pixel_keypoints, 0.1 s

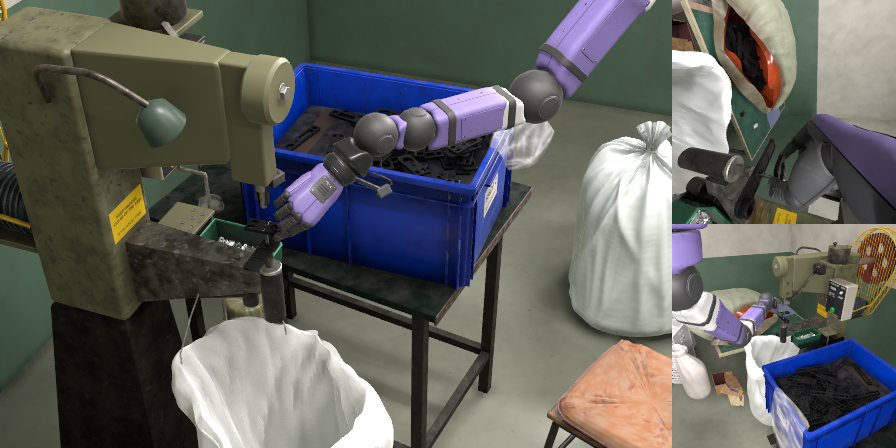R -92 10 1706, -63 45 63, -37 54 -75, 11, tips 15 24 122, 15 67 123, 7 33 75, -8 30 67, -17 30 60. Base. Camera 1370, -4 -80 -59

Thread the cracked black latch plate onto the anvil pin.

R489462501450504499445514503t501508498i501494499m500500500r500500498l501500500 B500500500
